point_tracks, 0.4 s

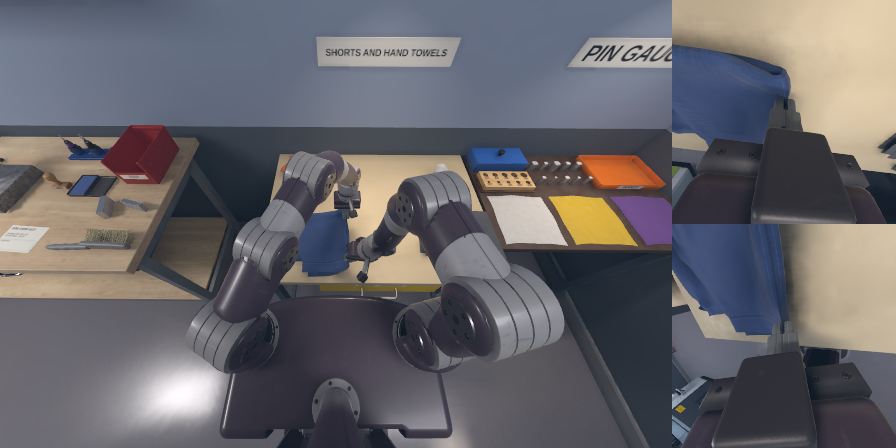R 47 122 804, -38 33 87, 92 19 33, 4. L 41 -37 897, 0 52 85, 100 -1 0, 4. Base. Head 0 58. Camera 1626, 0 -53 -85
0: (364.5, 249.5, 0.700)
1: (345.0, 256.5, 0.800)
2: (351.0, 257.4, 0.808)
10: (346.4, 194.9, 0.795)
11: (348.2, 213.7, 0.897)
12: (342.2, 213.7, 0.897)
base: (0.000, 0.000, 0.000)
head: (-0.002, 1.013)

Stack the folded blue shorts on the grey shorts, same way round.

0: (366.7, 248.3, 0.693)
1: (347.3, 255.6, 0.794)
2: (352.3, 256.4, 0.801)
10: (348.7, 193.5, 0.789)
11: (350.6, 212.6, 0.891)
12: (344.0, 212.6, 0.891)
